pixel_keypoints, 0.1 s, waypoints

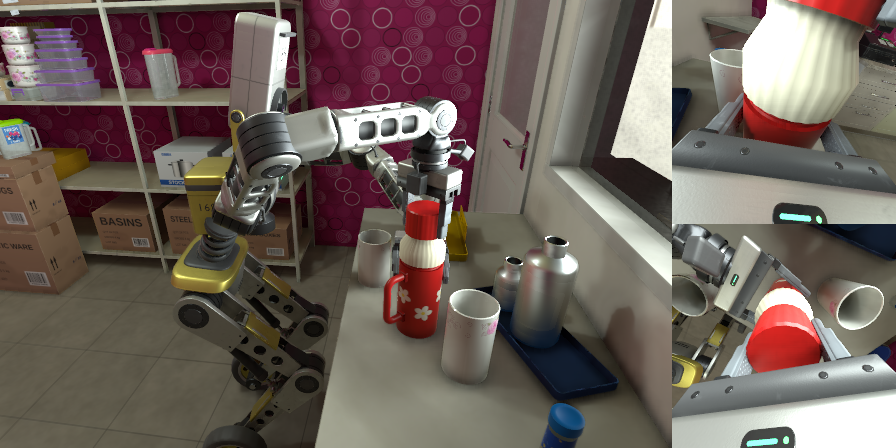R 172 2 787, 2 90 44, 67 32 -68, 70. L 173 104 827, -14 57 -81, -99 -5 14, 88. Base. Camera 1340, -2 -90 -44

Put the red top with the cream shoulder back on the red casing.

R592416502587490507586517495 L582522500560573499608576501 B500500500
